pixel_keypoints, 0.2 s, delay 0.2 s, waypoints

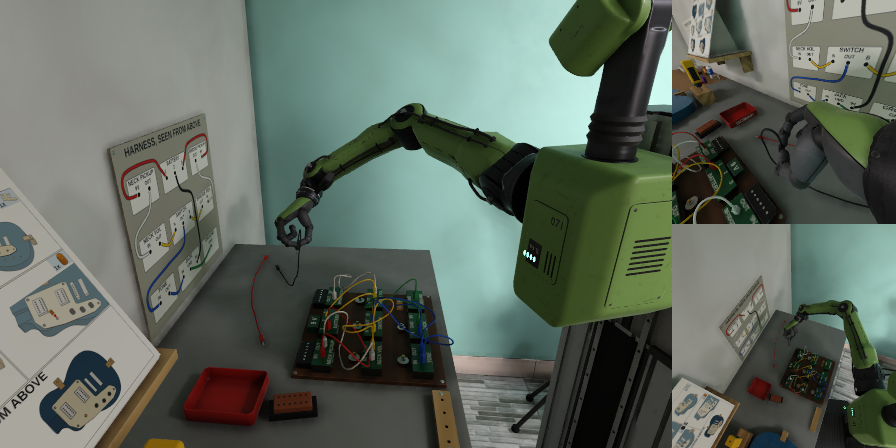R -98 62 1073, 21 95 -24, -93 12 -35, 0, tips 17 35 106, 24 53 108, 7 45 63, -10 43 55. Base. Camera 1412, -2 -92 -38

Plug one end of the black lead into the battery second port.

R452491515465557515457558515t503510494i497492494m500500500r500501500 B500500500
